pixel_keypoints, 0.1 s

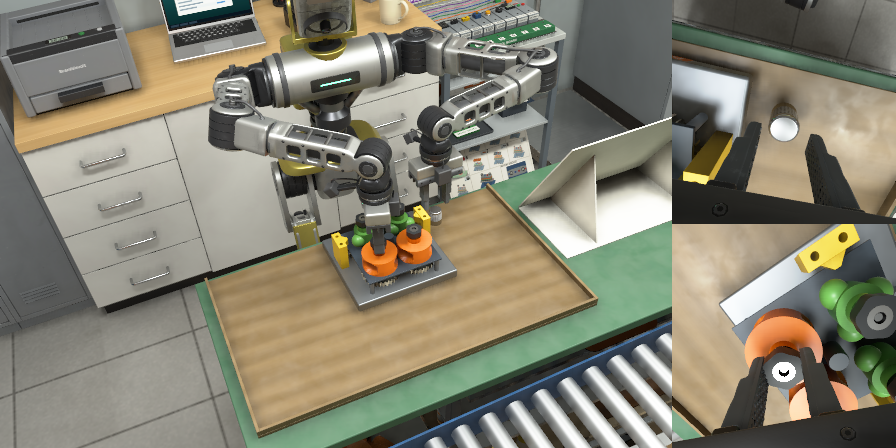R 86 36 1354, 9 74 66, -4 -66 75, 29. L 228 -54 1527, 9 75 66, 93 -31 21, 41. Base. Camera 1065, -9 -74 -66

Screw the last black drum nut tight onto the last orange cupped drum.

R538457500541540497541510503
